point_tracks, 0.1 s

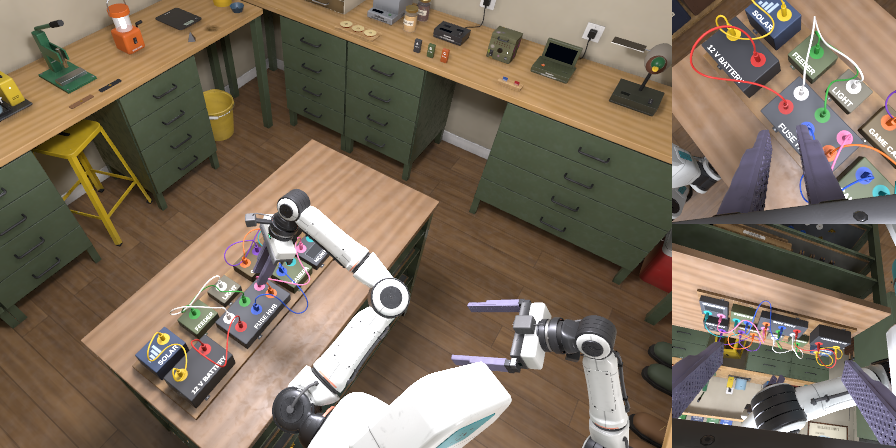R 290 241 1028, -73 13 68, -41 70 -58, 128. L -200 134 1226, -40 69 61, -36 -73 59, 28. Base. Camera 1325, 1 -63 -77
0: (519.9, 333.5, 0.947)
1: (474.0, 305.0, 1.071)
2: (457.3, 361.0, 0.985)
10: (273.7, 243.7, 1.153)
11: (256.9, 266.7, 1.240)
12: (261.7, 281.0, 1.212)
base: (0.000, 0.000, 0.000)

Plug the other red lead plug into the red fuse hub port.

0: (519.7, 333.4, 0.947)
1: (473.9, 304.9, 1.071)
2: (457.2, 360.9, 0.986)
10: (275.9, 247.1, 1.166)
11: (260.0, 269.6, 1.254)
12: (264.7, 283.8, 1.226)
